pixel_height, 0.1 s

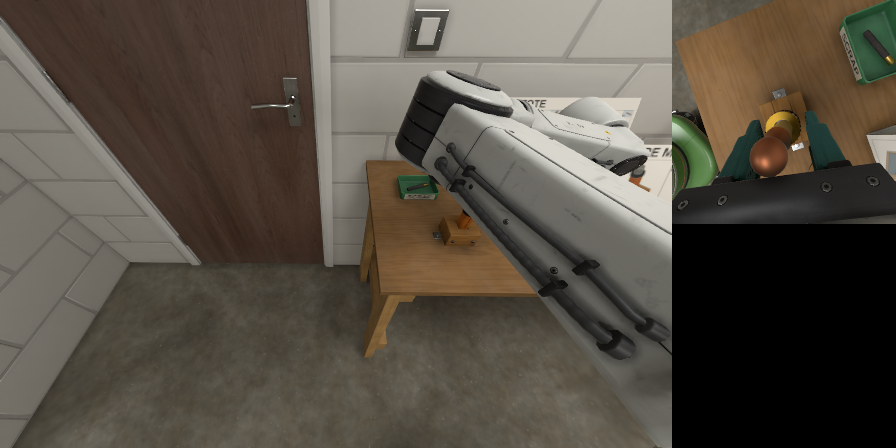R 344 421 418, -40 92 7, 18 0 98, 47. Base. Head -25 50. Camera 555, 0 77 64, 100 0 0

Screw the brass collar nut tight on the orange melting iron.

R477202134500495501473 E499500
